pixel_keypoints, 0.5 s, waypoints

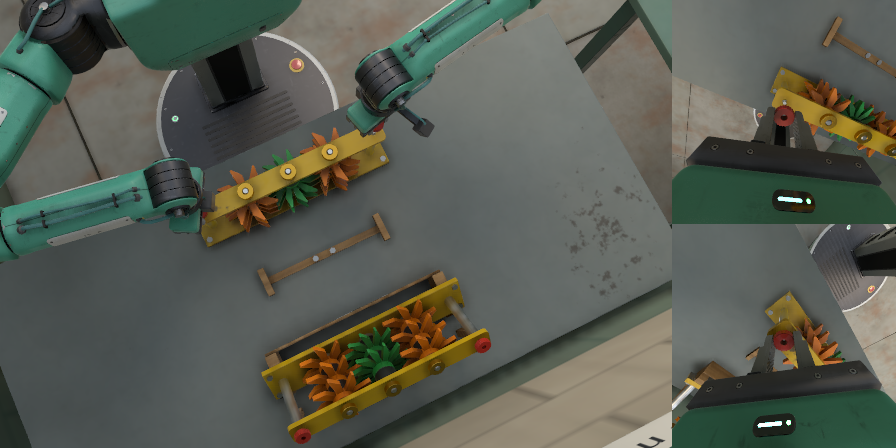R -259 -24 1224, 0 17 99, 3 -99 17, 28. L 74 -191 1213, 0 17 99, -76 64 -11, 28. Base. Camera 1367, 1 -17 -99

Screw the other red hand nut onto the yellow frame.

R347459497361493498362464496 L540324535532361532540351530 B500500500
